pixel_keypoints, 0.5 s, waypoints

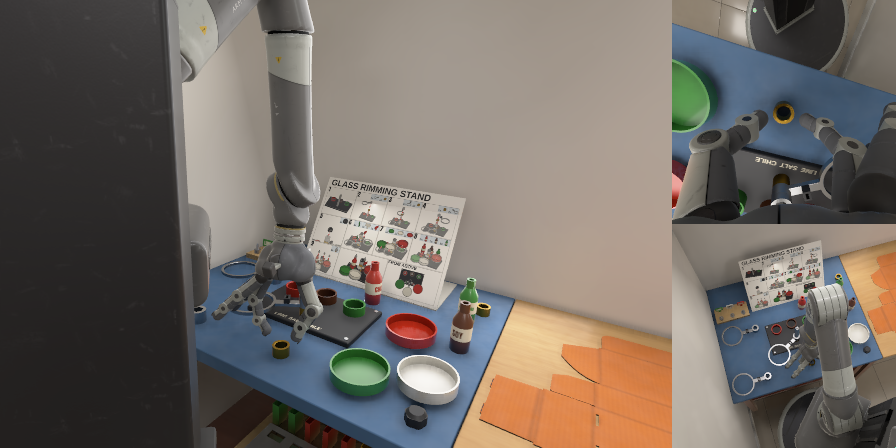R -108 205 825, -10 99 13, -95 -13 28, 42, tips 0 -34 176, 30 125 157, 0 32 178, -30 125 156. Base. Camera 499, 5 -96 -29

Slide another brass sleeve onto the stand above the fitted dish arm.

R450588513457679514433670511t500505500i500499500m500496500r500500500 B500500500
